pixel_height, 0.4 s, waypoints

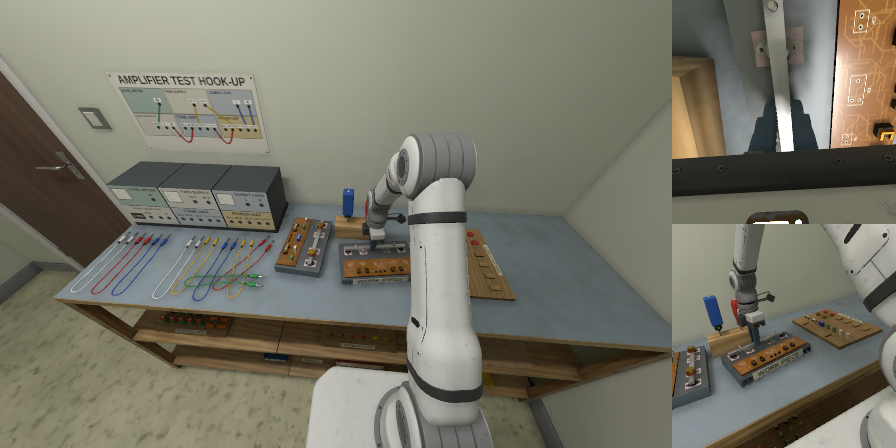R 141 659 578, 0 100 0, 6 0 -100, 13. Base. Camera 717, 0 68 73, 100 0 0

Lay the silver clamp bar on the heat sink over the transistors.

R371245057500500500510 B500500500
